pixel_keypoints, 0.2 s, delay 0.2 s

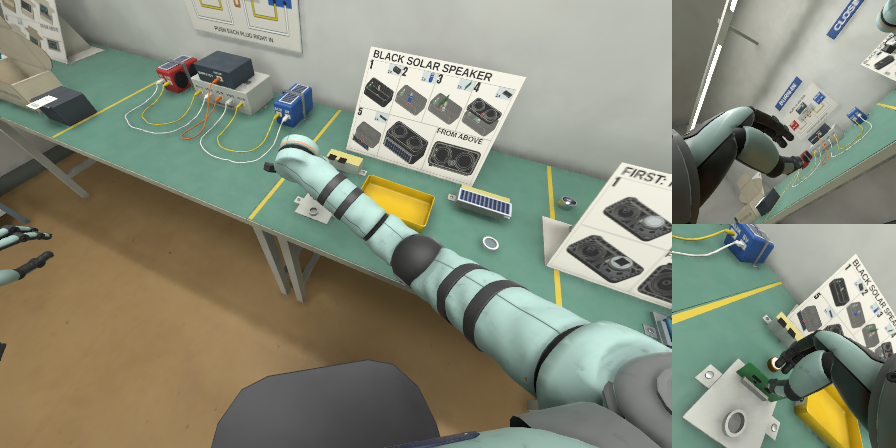R -42 -108 670, 1 53 85, 42 -77 48, 18, tips 13 24 104, 18 54 105, 4 54 105. L -507 39 428, 13 -32 94, -11 94 34, 23, tips 13 -21 105, 20 -57 106, 6 -57 106. Base. Head -8 47. Camera 552, 2 -58 -81

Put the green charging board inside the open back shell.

R480388504481445506486434501t500500500i500500500m500500500 L114589500210547498203517502t500500500i500500500 B500500500
